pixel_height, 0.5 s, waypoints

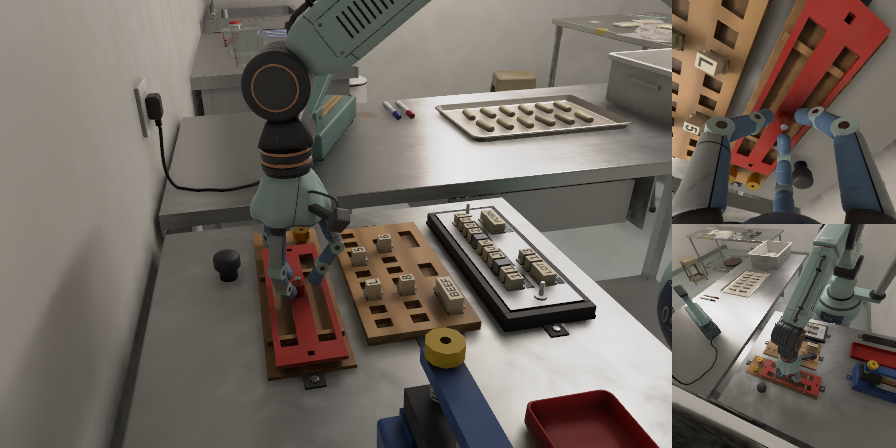R -63 382 590, 1 100 0, -98 1 -18, 29, tips 0 -22 146, 20 12 147, -20 11 146. Base. Camera 420, -2 46 89, 100 3 0

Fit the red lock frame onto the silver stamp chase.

R296280033500500500494t500500501i498499500m502500500
